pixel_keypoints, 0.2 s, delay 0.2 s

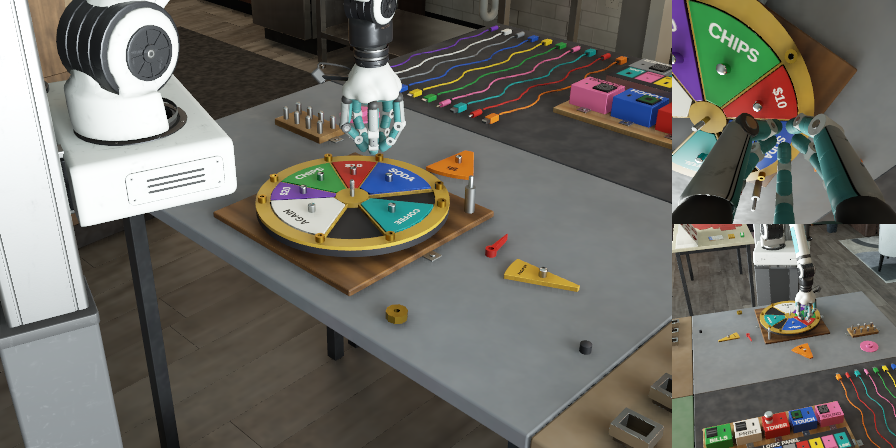R 66 -146 1531, 4 87 49, 95 -18 24, 19, tips 0 -17 146, 17 -6 146, 11 14 146, -10 15 147, -16 -5 147. Base. Camera 725, -2 -87 -50

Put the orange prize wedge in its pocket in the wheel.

R588280533578375532595370532i500500500m500500500r500500500l500500500
